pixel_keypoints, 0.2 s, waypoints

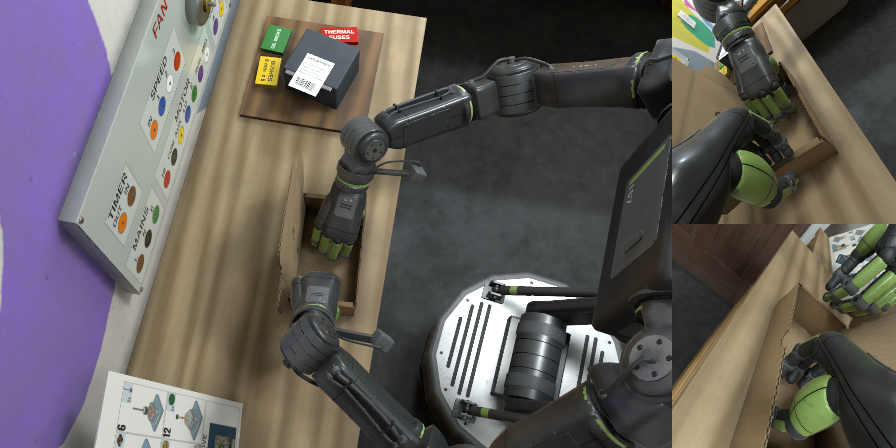R 13 30 1244, -11 37 92, -27 88 -39, 34, tips 15 23 124, 21 70 125, 4 72 125, -13 72 121, -28 74 109. L -18 144 1125, -3 39 92, -9 92 -39, 16, tips 16 -35 123, 21 -65 124, 4 -66 124, -12 -67 121, -28 -69 109. Base. Camera 1973, 1 -39 -92

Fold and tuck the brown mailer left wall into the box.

R514489507511503508502545507t500499500i500506501m500500500r500500500l500500500 L490597510488646508490610510t500507502i500499501m500500501r500500500l500500500
